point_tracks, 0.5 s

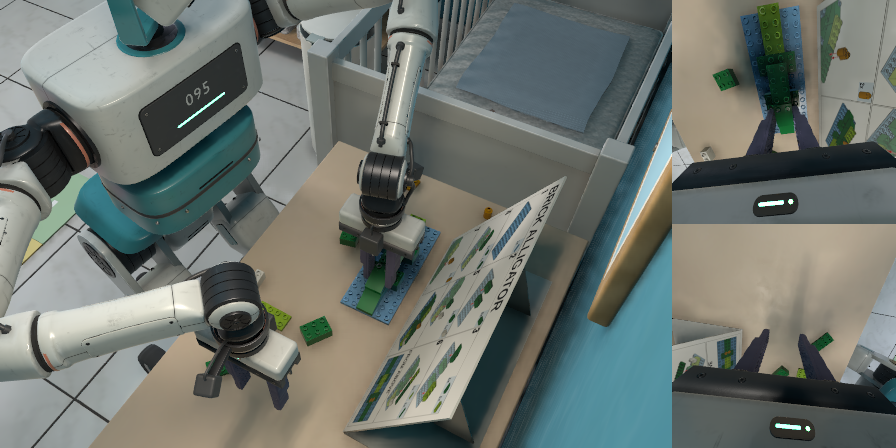R -107 237 905, 4 61 79, -87 -37 32, 54. L 76 88 1098, 3 61 79, 87 37 -32, 30. Base. Camera 977, -4 -61 -79
0: (248.3, 350.5, 0.810)
1: (282.5, 399.7, 0.893)
2: (239.3, 376.4, 0.917)
10: (380.2, 232.8, 1.003)
11: (391.7, 279.4, 1.090)
12: (365.8, 268.0, 1.106)
base: (0.000, 0.000, 0.000)

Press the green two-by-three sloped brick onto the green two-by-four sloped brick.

0: (248.5, 350.5, 0.811)
1: (282.6, 399.7, 0.894)
2: (239.4, 376.4, 0.918)
10: (380.0, 238.1, 1.014)
11: (383.6, 280.4, 1.106)
12: (373.4, 275.9, 1.112)
